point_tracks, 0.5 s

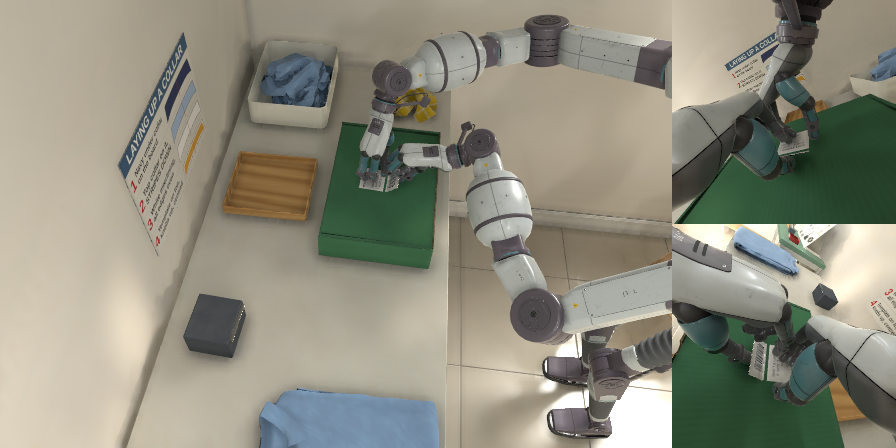R 114 -155 1591, 5 57 82, -50 72 -47, 41, tips 21 28 153, 30 88 155, 6 89 154. L 158 -135 1564, -49 43 75, 87 21 45, 17, tips 21 -32 153, 23 -83 155, 9 -55 93. Base. Camera 1290, 0 -60 -80
0: (376.7, 137.0, 1.493)
1: (381.2, 159.7, 1.606)
2: (371.0, 174.5, 1.577)
3: (0.021, 0.028, 0.153)
4: (0.030, 0.088, 0.155)
5: (0.006, 0.089, 0.154)
10: (419.3, 150.4, 1.474)
11: (398.3, 175.3, 1.573)
12: (387.2, 172.0, 1.556)
13: (0.021, -0.032, 0.153)
14: (0.023, -0.083, 0.155)
15: (0.009, -0.055, 0.093)
base: (0.000, 0.000, 0.000)

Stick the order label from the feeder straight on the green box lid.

0: (376.3, 138.8, 1.499)
1: (381.6, 160.6, 1.612)
2: (371.2, 175.7, 1.584)
3: (0.022, 0.027, 0.153)
4: (0.030, 0.089, 0.155)
5: (0.005, 0.089, 0.155)
10: (425.0, 150.7, 1.472)
11: (403.6, 175.7, 1.571)
12: (392.6, 172.4, 1.555)
